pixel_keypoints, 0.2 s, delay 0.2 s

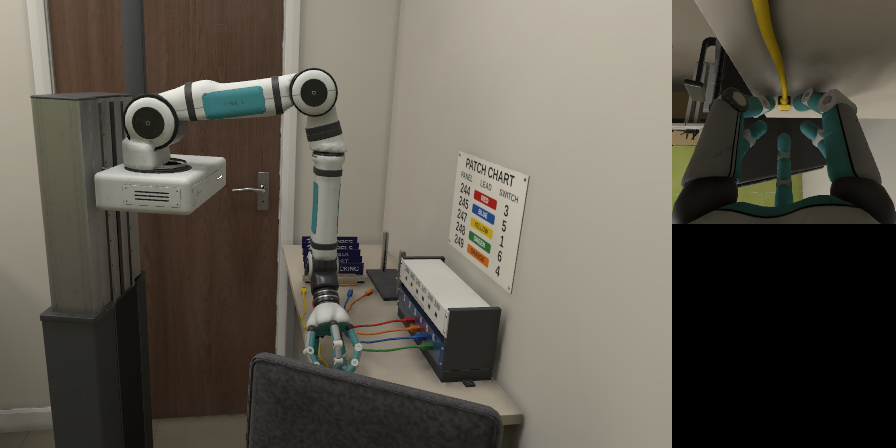R -3 320 1148, 12 87 -47, 73 -40 -55, 45, tips 0 -30 147, 29 -9 147, 18 25 147, -18 25 147, -29 -10 147. Base. Camera 651, 5 -96 -27

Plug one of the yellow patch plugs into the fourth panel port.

R491641500489724497507716504t500506499i493501500m496494499r504493498l507502499 B500500500
